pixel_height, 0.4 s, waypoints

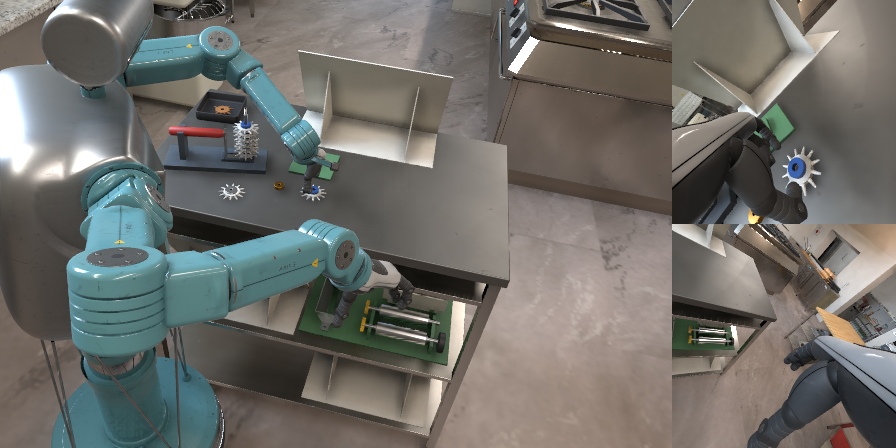R 117 707 601, 0 100 0, 88 0 47, 96, tips 15 -12 123, 21 106 124, 4 106 125. L 17 871 1151, -2 100 0, -24 0 -97, 34, tips 15 -14 109, 15 -81 110, 6 -44 75. Base. Camera 904, 6 66 75, 100 -9 0

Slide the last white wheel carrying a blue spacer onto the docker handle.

R368309197 L312193000500501500500t500500500i500500500m500500500 B500500500
